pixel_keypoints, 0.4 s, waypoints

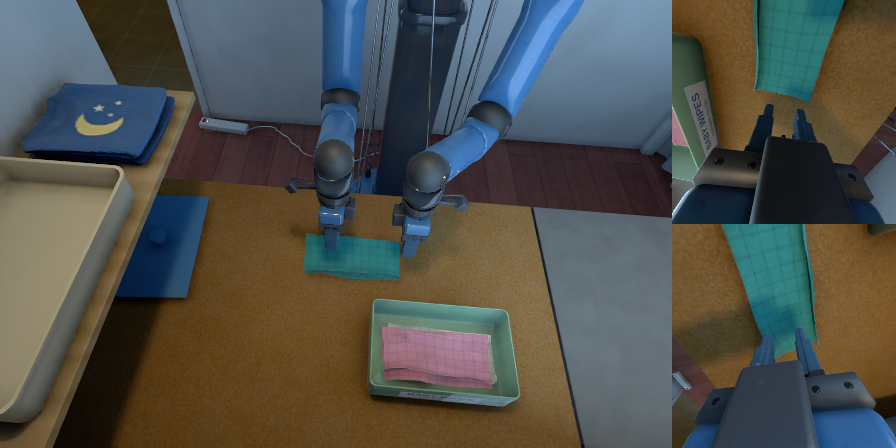R -7 28 941, -1 66 75, -11 75 -66, 33. L 160 46 933, -2 63 78, 11 -77 63, 30. Base. Camera 862, 2 -56 -83

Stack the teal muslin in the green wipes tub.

R484449543486488541483515545 L563462545555498543555528542 B500500500
